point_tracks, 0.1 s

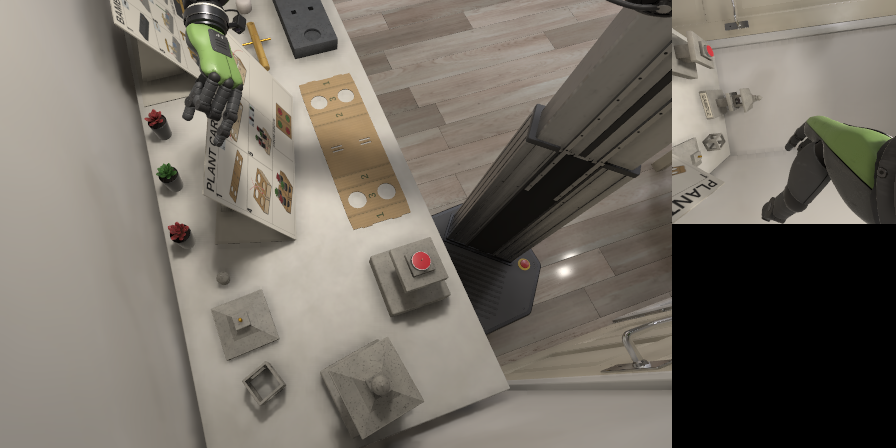R -206 -154 644, -44 85 29, 67 53 -53, 55, tips 15 -1 124, 15 94 125, 6 43 74, -10 40 66. Base. Camera 931, 3 -38 -93
0: (231.1, 49.2, 0.608)
1: (191.3, 114.6, 0.663)
2: (215.2, 133.9, 0.624)
3: (0.015, -0.001, 0.124)
4: (0.015, 0.094, 0.125)
5: (0.006, 0.043, 0.074)
6: (-0.010, 0.040, 0.066)
base: (0.000, 0.000, 0.000)

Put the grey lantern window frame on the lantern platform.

0: (231.4, 49.3, 0.608)
1: (191.5, 114.5, 0.664)
2: (215.4, 134.0, 0.624)
4: (0.015, 0.095, 0.125)
5: (0.007, 0.043, 0.074)
6: (-0.010, 0.040, 0.065)
base: (0.000, 0.000, 0.013)
